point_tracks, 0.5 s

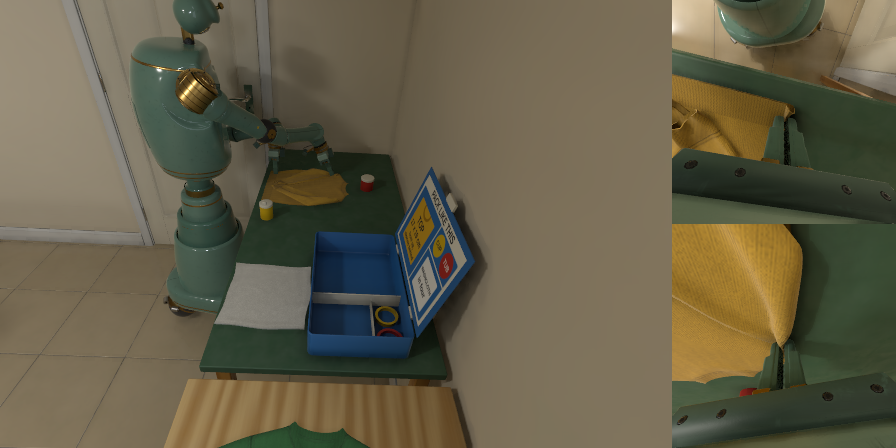R -22 -249 1715, 36 78 52, 0 -56 83, 5. L -288 -256 1706, -5 83 55, 0 -55 84, 3. Base. Camera 1597, 5 -80 -59
0: (321.0, 149.5, 1.653)
1: (330.5, 172.6, 1.705)
2: (330.6, 170.4, 1.725)
10: (274.0, 145.9, 1.641)
11: (275.4, 168.7, 1.716)
12: (274.7, 170.8, 1.697)
base: (0.000, 0.000, 0.000)

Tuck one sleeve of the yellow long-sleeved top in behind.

0: (321.7, 148.1, 1.630)
1: (331.1, 170.5, 1.693)
2: (331.2, 168.3, 1.708)
10: (273.7, 144.3, 1.617)
11: (275.0, 166.2, 1.700)
12: (274.3, 168.3, 1.685)
